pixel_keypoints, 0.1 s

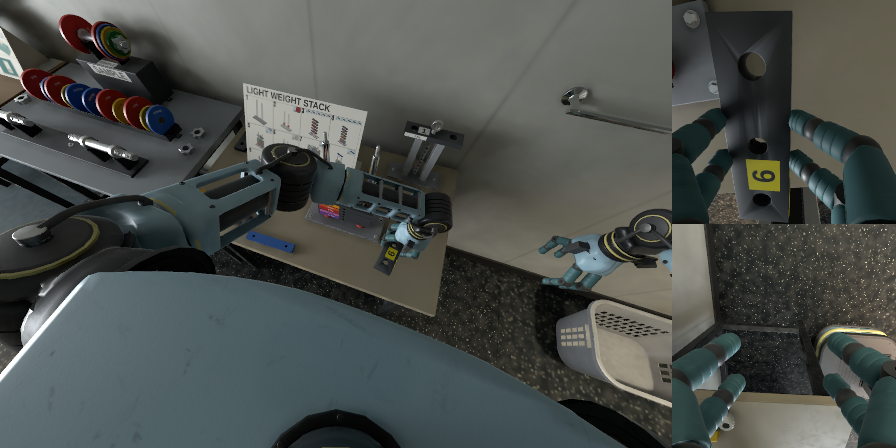R 546 108 560, 0 44 90, -27 86 -43, 64, tips 19 -40 131, 19 40 131, -19 40 131, -19 -41 131. L 195 68 666, -4 41 91, 86 48 -17, 43, tips 19 9 130, 19 -50 131, -19 -49 132, -19 10 131. Base. Camera 713, 0 -44 -90

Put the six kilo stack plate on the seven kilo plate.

R767539499t500500500i500501500m500501500r500500500 L575502409567536424552519427t500472481i500554487m500555487r500460467 B500500500
